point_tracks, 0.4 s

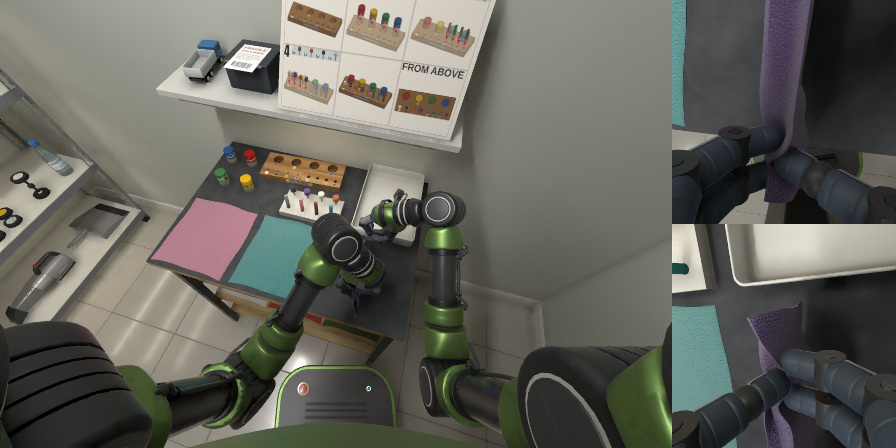R 99 27 768, -26 38 89, 91 40 10, 0, tips 0 -5 141, 12 7 144, -12 6 144. L 49 161 684, -8 51 85, 95 29 -8, 0, tips 0 3 140, 12 -9 144, -12 -8 144. Base. Head 0 57. Camera 787, 0 -54 -84
0: (390.2, 215.2, 0.662)
1: (367.9, 231.3, 0.767)
2: (374.5, 234.2, 0.769)
3: (0.000, -0.005, 0.141)
4: (0.012, 0.007, 0.144)
5: (-0.012, 0.006, 0.144)
10: (363.4, 270.8, 0.581)
11: (358.9, 290.1, 0.683)
12: (351.1, 287.6, 0.684)
13: (0.000, 0.003, 0.140)
14: (0.012, -0.009, 0.144)
15: (-0.012, -0.008, 0.144)
base: (0.000, 0.000, 0.000)
head: (-0.001, 1.000)

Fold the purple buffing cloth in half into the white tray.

0: (397.7, 212.4, 0.639)
1: (367.6, 224.2, 0.742)
2: (373.8, 227.6, 0.747)
3: (0.000, 0.010, 0.133)
4: (0.012, -0.007, 0.138)
5: (-0.012, -0.007, 0.138)
10: (363.2, 264.0, 0.557)
11: (358.6, 285.1, 0.658)
12: (350.4, 282.5, 0.660)
13: (0.000, -0.009, 0.133)
14: (0.012, 0.007, 0.137)
15: (-0.012, 0.005, 0.138)
